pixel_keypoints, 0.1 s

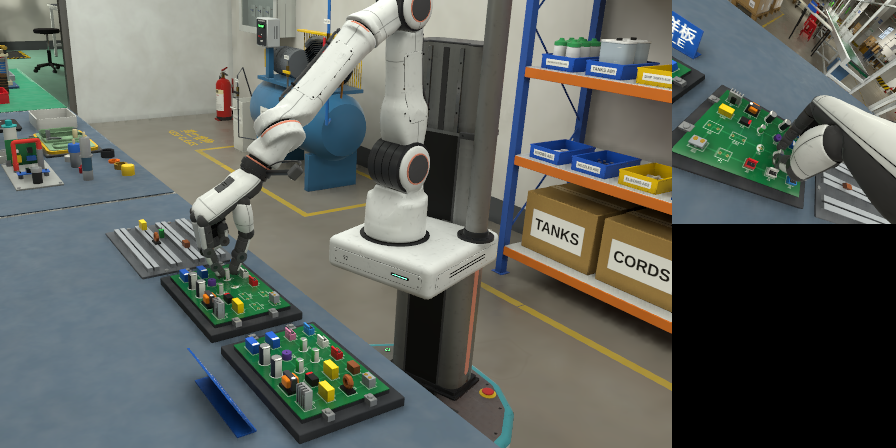R -220 86 1352, 1 94 34, -90 15 -41, 0, tips 21 50 176, 23 77 178, 9 64 90, -15 60 79, -31 59 72. Base. Camera 605, 3 -94 -35

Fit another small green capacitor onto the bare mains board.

R386483503395566504385569504t502517495i503482493m500499500r500500500l501499501 B500500500
